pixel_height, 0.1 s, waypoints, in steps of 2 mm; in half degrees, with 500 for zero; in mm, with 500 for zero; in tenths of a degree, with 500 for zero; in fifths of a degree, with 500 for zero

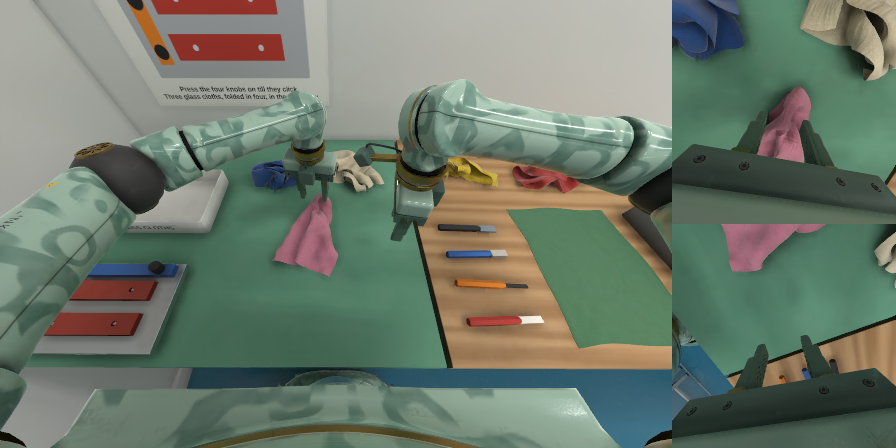R 120 357 251, -1 100 -1, 17 1 98, 47. L -57 431 395, 0 100 0, 99 0 -17, 46. Base. Head 0 55. Camera 1292, 0 82 57, 100 0 0

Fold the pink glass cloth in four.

R374233460500499500500 L296200443501547501500 B500500500 E499500
